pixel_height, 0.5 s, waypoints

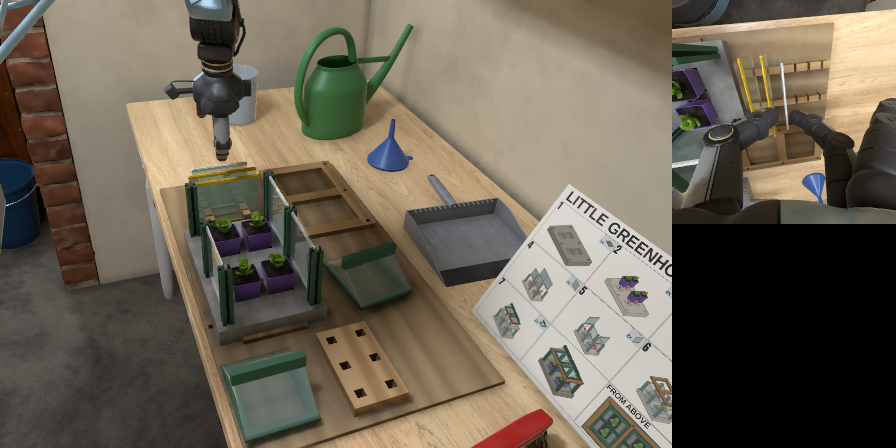R -208 607 1133, -3 99 11, -25 -12 96, 13, tips 0 -20 176, 30 122 160, 0 17 178, -30 125 157. Base. Camera 787, 4 57 82, 100 -6 0

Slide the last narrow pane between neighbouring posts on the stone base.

R217161131500483500500t500500500i500504496m500500500r500500500 B500500500
